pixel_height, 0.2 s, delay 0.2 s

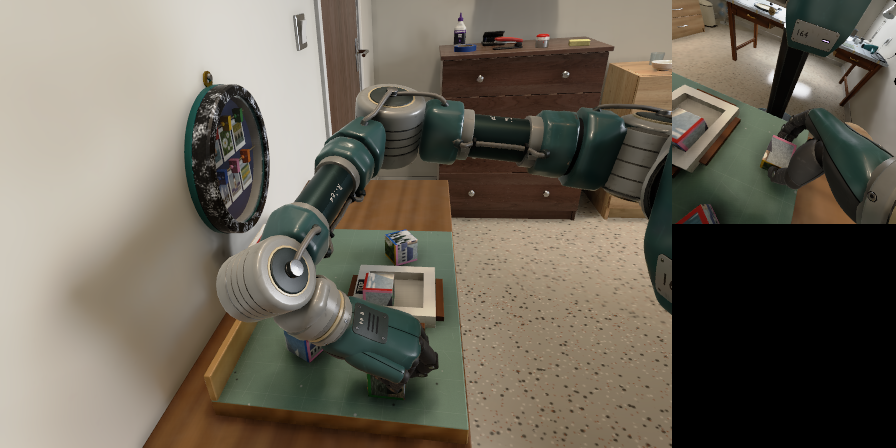R 34 407 392, 6 94 34, 98 0 -18, 43, tips 15 14 124, 24 73 125, 6 72 126, -10 43 56, -22 42 51. Camera 478, -4 47 88, 100 8 0

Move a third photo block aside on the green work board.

R389355081500499500520t500489500i500513500m500514500r500497503l501498504
